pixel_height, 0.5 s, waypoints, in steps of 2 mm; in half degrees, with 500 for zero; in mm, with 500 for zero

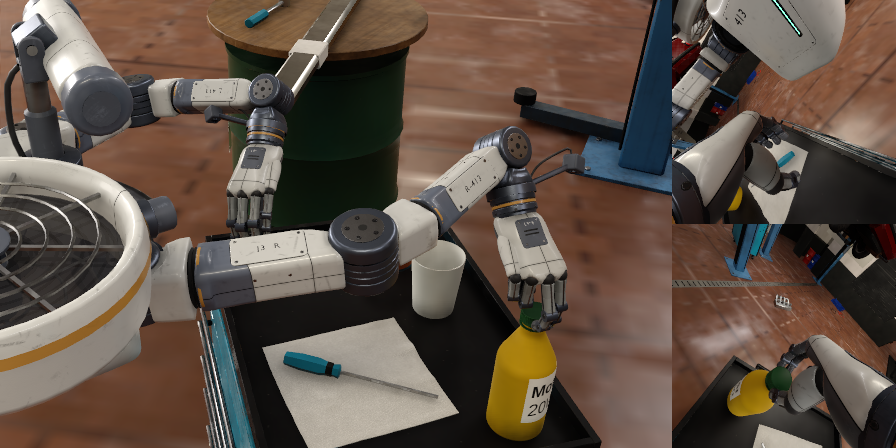R 291 705 881, 6 100 -4, 29 -6 -96, 30, tips 17 22 124, 23 68 125, 5 67 125, -10 43 56, -22 42 51. L -115 743 1119, 11 98 -16, 33 12 94, 53, tips 15 -13 124, 21 -81 126, 4 -80 125, -13 -80 121, -27 -82 109. Camera 1829, 1 54 84, 100 -3 0

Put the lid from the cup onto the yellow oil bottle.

R536311562500500500514t500492500i500510500m500510500r500499502l501499501 L251230543500500500501t500500500i500500500m500500500r500500500l500500500
